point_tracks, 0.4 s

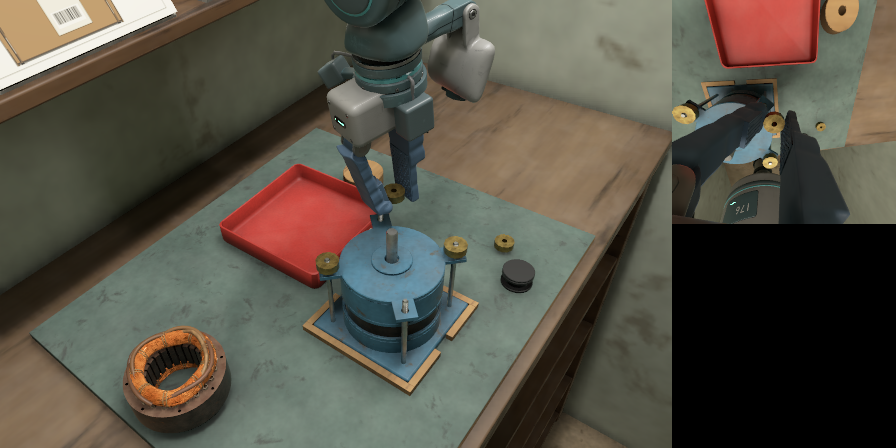R 74 -40 640, 17 68 71, 82 -49 28, 23. Camera 545, -6 -74 -66
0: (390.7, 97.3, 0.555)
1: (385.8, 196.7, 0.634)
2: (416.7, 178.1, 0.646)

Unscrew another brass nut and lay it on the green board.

0: (445.6, 126.9, 0.608)
1: (443.4, 213.4, 0.686)
2: (460.8, 213.6, 0.680)
